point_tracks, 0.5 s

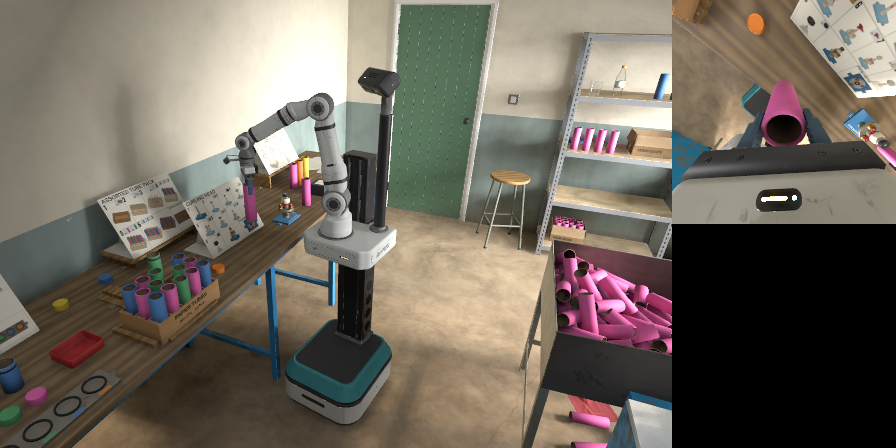R -393 -156 1945, -1 90 44, -36 -41 83, 53. Base. Camera 1057, 1 -90 -43
0: (246.1, 163.3, 1.892)
1: (249.9, 191.5, 1.915)
2: (246.8, 185.9, 1.976)
base: (0.000, 0.000, 0.000)

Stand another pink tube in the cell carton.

0: (221.2, 173.0, 1.763)
1: (225.3, 203.1, 1.786)
2: (222.9, 197.0, 1.845)
